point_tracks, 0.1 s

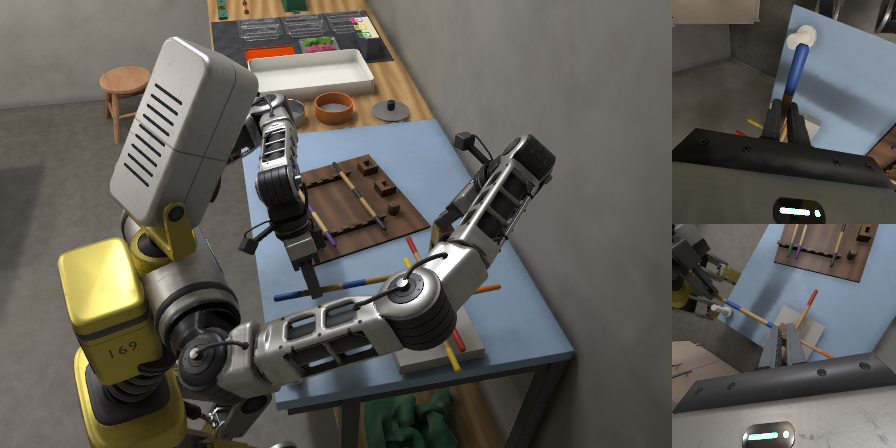R 190 -9 1029, -43 40 81, 59 -55 59, 8. L -39 118 1069, 29 88 39, -22 -33 92, 10. Base. Camera 1005, 0 -74 -68
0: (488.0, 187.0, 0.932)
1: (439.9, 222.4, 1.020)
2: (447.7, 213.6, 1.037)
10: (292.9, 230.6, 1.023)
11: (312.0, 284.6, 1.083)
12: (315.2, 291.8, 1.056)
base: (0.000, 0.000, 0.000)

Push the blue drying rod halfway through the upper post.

0: (487.3, 190.5, 0.938)
1: (440.9, 224.7, 1.029)
2: (446.4, 218.6, 1.041)
10: (296.5, 230.5, 1.025)
11: (315.8, 285.6, 1.081)
12: (318.0, 290.4, 1.062)
